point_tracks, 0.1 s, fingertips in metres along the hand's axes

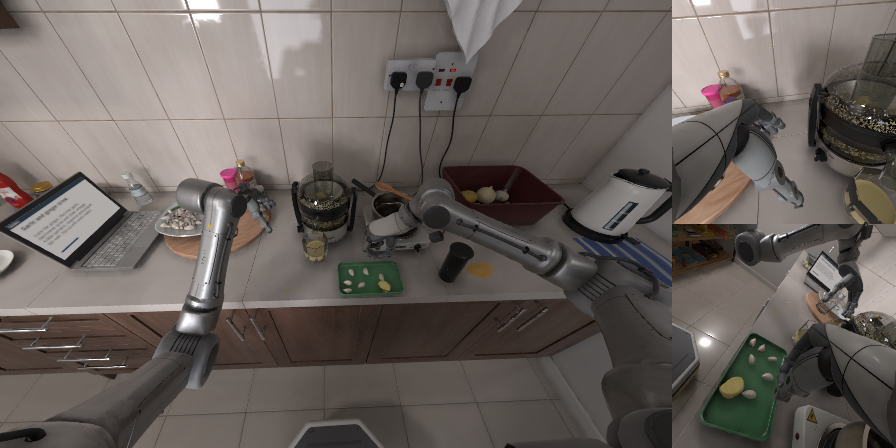R 121 94 651, 0 73 68, -100 -5 5, 0, tips 19 44 122, 19 58 124, 7 47 80, -11 44 71. L -208 -27 710, 49 56 67, 20 67 -71, 101, tips 9 7 134, 25 -110 136, 6 -110 136, -11 -110 132. Base. Head -3 43. Camera 599, 0 -73 -68
0: (382.4, 225.5, 0.569)
1: (380.0, 255.6, 0.650)
2: (373.0, 255.2, 0.651)
3 thumb: (0.019, 0.044, 0.122)
4 index: (0.019, 0.058, 0.124)
5 middle: (0.007, 0.047, 0.080)
6 ring: (-0.011, 0.044, 0.071)
10: (240.1, 189.6, 0.630)
11: (269.3, 227.6, 0.667)
12: (269.6, 202.9, 0.753)
13 thumb: (0.009, 0.007, 0.134)
14 index: (0.025, -0.110, 0.136)
15 middle: (0.006, -0.110, 0.136)
16 ring: (-0.011, -0.110, 0.132)
base: (0.000, 0.000, 0.000)
head: (-0.051, 0.749)

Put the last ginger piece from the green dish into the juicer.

0: (383.7, 230.6, 0.569)
1: (383.8, 259.9, 0.651)
2: (371.6, 259.9, 0.651)
3 thumb: (0.015, 0.027, 0.122)
4 index: (0.017, 0.075, 0.124)
10: (240.0, 189.6, 0.631)
11: (269.2, 227.6, 0.668)
12: (269.5, 202.9, 0.754)
13 thumb: (0.009, 0.008, 0.134)
